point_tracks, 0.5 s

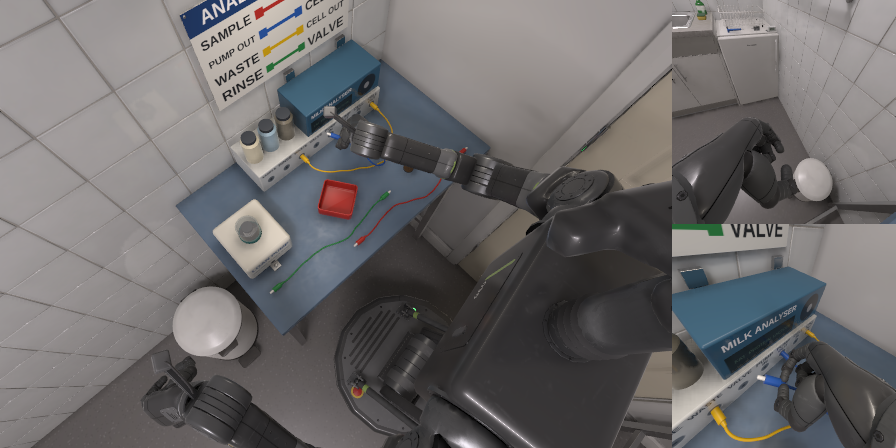R 13 -227 1028, -45 24 86, 39 -81 43, 0, tips 17 37 106, 21 53 108, 7 45 63, -10 42 56, -22 42 51. L -303 274 705, -25 -21 95, 78 -62 7, 9, tips 18 -30 107, 17 -65 108, 6 -44 74, -10 -40 66, -21 -39 60. Base. Camera 958, 1 -38 -93
0: (362.3, 118.2, 0.925)
1: (338.4, 142.0, 1.024)
2: (341.2, 136.7, 1.033)
3: (0.017, 0.037, 0.106)
4: (0.021, 0.053, 0.108)
5: (0.007, 0.045, 0.063)
6: (-0.010, 0.042, 0.056)
7: (-0.022, 0.042, 0.051)
10: (160.4, 413.9, 0.591)
11: (178.7, 364.9, 0.706)
12: (165.8, 375.1, 0.704)
13: (0.018, -0.030, 0.107)
14: (0.017, -0.065, 0.108)
15: (0.006, -0.044, 0.074)
16: (-0.010, -0.040, 0.066)
17: (-0.021, -0.039, 0.060)
base: (0.000, 0.000, 0.000)

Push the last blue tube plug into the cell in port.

0: (395.5, 104.6, 0.969)
1: (369.4, 124.7, 1.072)
2: (373.9, 121.3, 1.080)
3: (0.018, 0.042, 0.104)
4: (0.020, 0.048, 0.105)
6: (-0.011, 0.043, 0.055)
7: (-0.021, 0.041, 0.052)
10: (160.6, 413.8, 0.591)
11: (178.8, 364.7, 0.706)
12: (165.9, 375.0, 0.703)
13: (0.017, -0.029, 0.106)
14: (0.017, -0.064, 0.108)
15: (0.006, -0.044, 0.075)
16: (-0.010, -0.041, 0.066)
17: (-0.021, -0.039, 0.059)
base: (0.000, 0.000, 0.001)
